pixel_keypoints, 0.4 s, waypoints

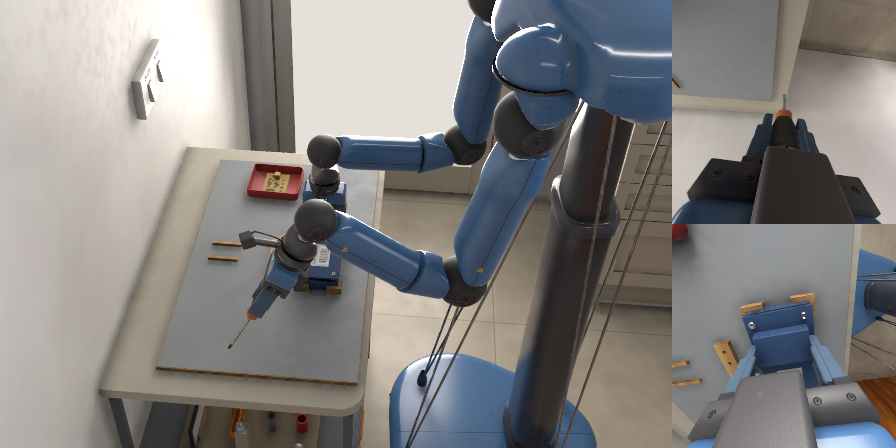R -26 8 2077, 0 74 67, 100 7 -7, 67. L -142 146 1658, -48 68 56, -12 58 -81, 33. Base. Camera 1468, 0 -74 -67

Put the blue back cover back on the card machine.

R488450503471507502504510503 L452552500423620508424610492 B500500500
